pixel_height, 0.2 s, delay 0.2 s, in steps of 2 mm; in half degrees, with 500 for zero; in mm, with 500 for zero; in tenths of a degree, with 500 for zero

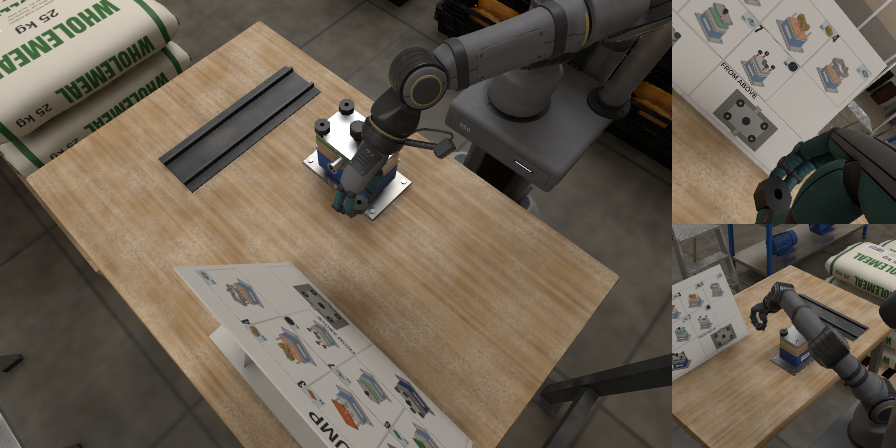R 22 607 338, 0 100 0, -77 0 -64, 23, tips 12 22 104, 20 58 105, 6 57 105. Base. Camera 1603, -2 90 44, 100 2 0

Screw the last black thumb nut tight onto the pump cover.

R365181509500462499485t502508498i499495499m500496499
